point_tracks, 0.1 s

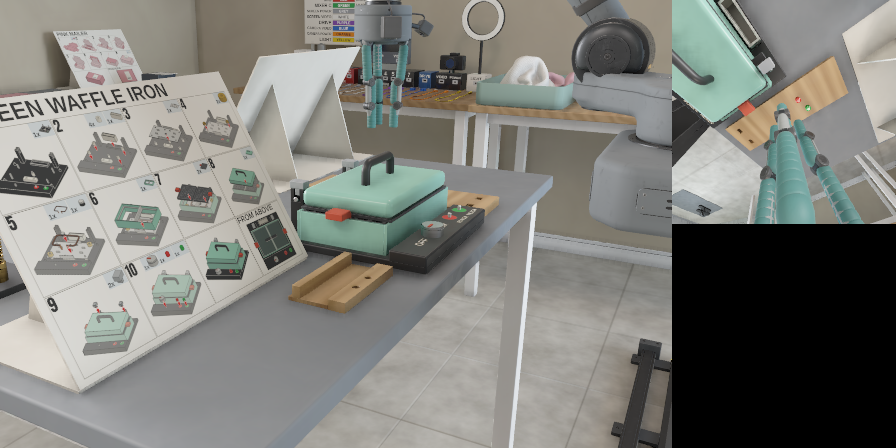R 82 -192 1231, 0 95 30, -94 -10 33, 31. Base. Camera 355, 0 -95 -31
0: (381.4, 50.3, 1.195)
1: (393.6, 118.7, 1.222)
2: (366.8, 117.3, 1.239)
base: (0.000, 0.000, 0.000)

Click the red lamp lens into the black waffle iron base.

0: (374.9, 63.8, 1.235)
1: (386.9, 129.6, 1.264)
2: (360.9, 128.1, 1.280)
